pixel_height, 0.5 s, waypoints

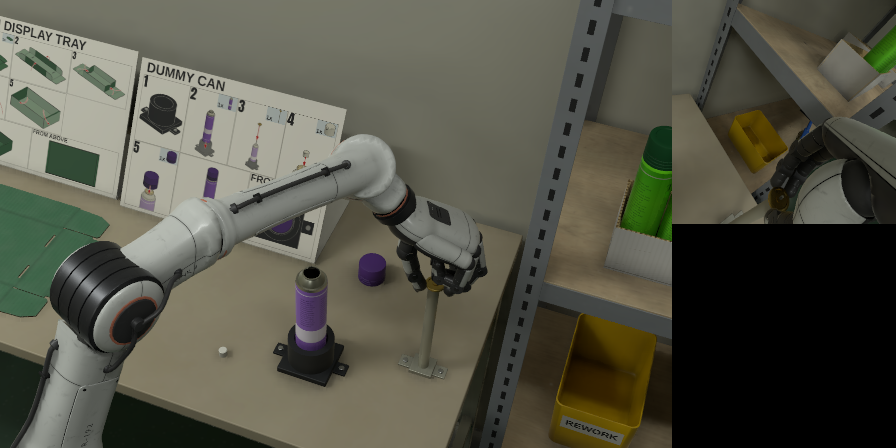R 186 1141 1055, -1 100 0, 100 1 7, 24, tips 22 44 176, 34 90 178, 9 90 177, -14 57 89, -30 57 80. Camera 1362, 2 70 72, 100 -3 0

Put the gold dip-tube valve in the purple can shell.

R439245299500500500485t501511498i499494499m500494498r500502492l499502494
